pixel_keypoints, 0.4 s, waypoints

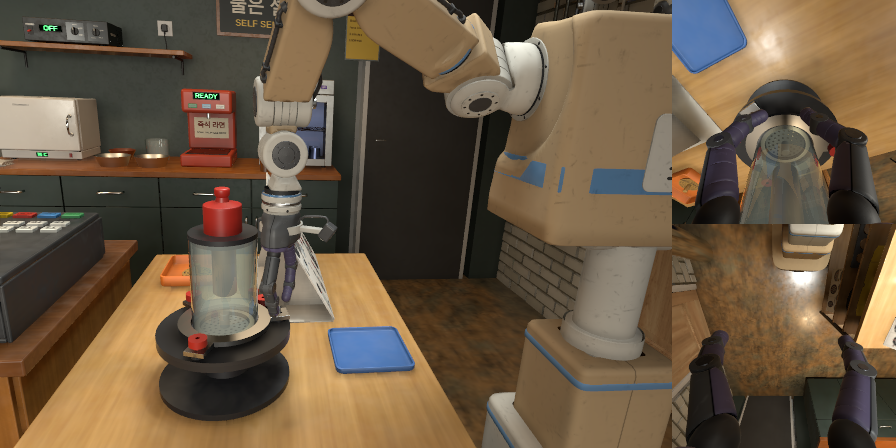R 589 -270 1064, -4 96 27, -99 -1 -11, 126, tips 0 -74 146, 0 74 147. L -89 122 708, -5 96 26, -24 25 -94, 38, tips 0 27 146, 0 -27 147. Base. Camera 480, 4 -96 -27

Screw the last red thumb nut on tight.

R750254500769334500713331500 L445485607451591610436573597t500499499i500501499 B500500500
